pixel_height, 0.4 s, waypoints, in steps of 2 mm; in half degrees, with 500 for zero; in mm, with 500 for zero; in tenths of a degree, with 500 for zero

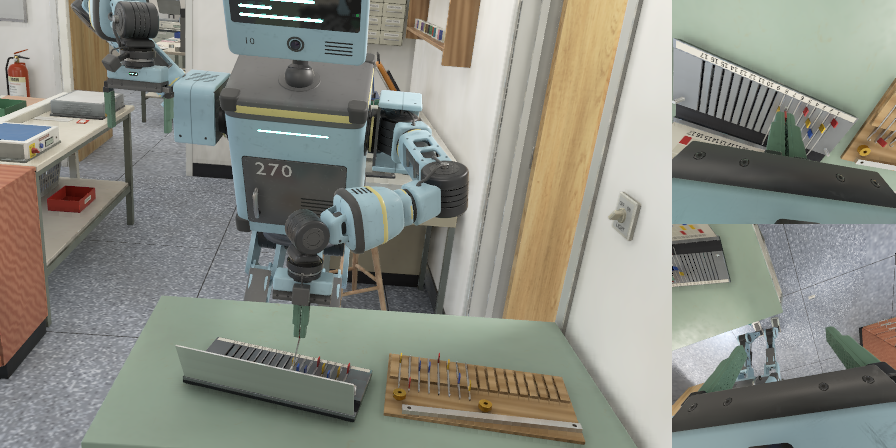R -387 307 1322, 0 100 0, -99 0 10, 110. L -20 643 1104, 0 100 -1, 100 0 -8, 2. Base. Camera 1477, 3 35 94, 100 -8 0

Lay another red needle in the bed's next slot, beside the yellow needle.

R139123585 L289341402500520501499
